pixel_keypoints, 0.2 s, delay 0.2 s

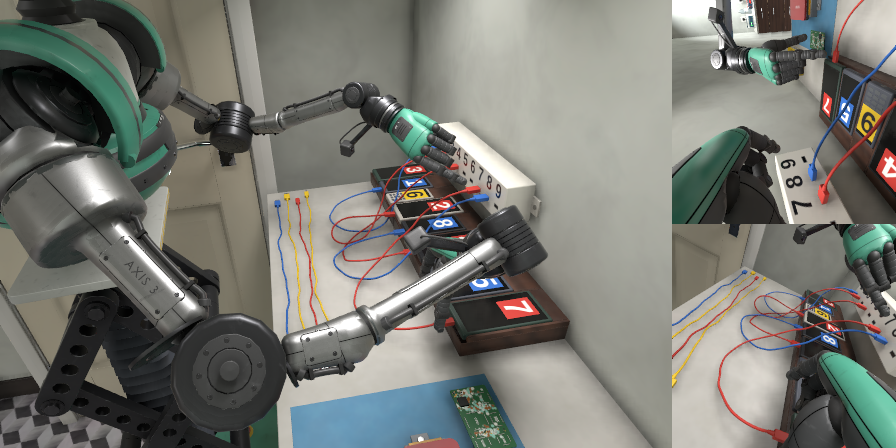R 150 111 694, -15 80 58, -4 -59 80, 69, tips 15 -12 123, 15 102 125, 7 44 74, -10 40 66, -21 39 60. L 215 -105 824, 86 42 29, -6 -48 87, 72, tips 15 12 123, 15 -106 124, 6 -44 74, -10 -41 66, -21 -39 60. Base. Camera 1418, -6 -85 -52

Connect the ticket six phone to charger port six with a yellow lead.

R604514508590630512585585492t500516501i500490500m500500499r500500499l500500500 L552371512595407510610424531t500484500i500511502m500501499l500500500 B500500500
